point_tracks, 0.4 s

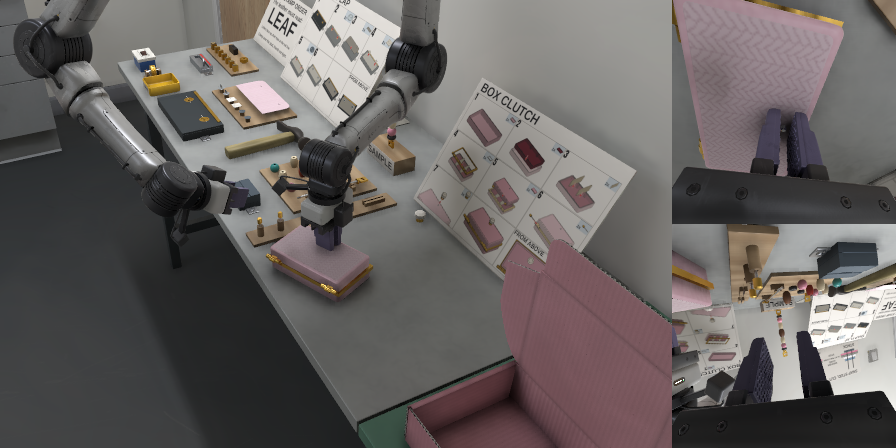R -198 -58 1350, 53 1 85, -79 -36 49, 26. L -15 29 1334, 2 79 61, 61 -49 62, 11. Base. Camera 871, 1 -81 -59
0: (189.8, 190.2, 1.249)
1: (241.9, 197.3, 1.339)
2: (224.8, 189.2, 1.362)
10: (325.8, 186.6, 1.261)
11: (332.3, 234.2, 1.344)
12: (322.3, 242.3, 1.324)
base: (0.000, 0.000, 0.000)

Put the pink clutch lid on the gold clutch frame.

0: (189.9, 190.2, 1.249)
1: (242.0, 197.3, 1.339)
2: (224.9, 189.2, 1.362)
10: (327.9, 185.1, 1.263)
11: (334.4, 232.7, 1.346)
12: (324.4, 240.8, 1.327)
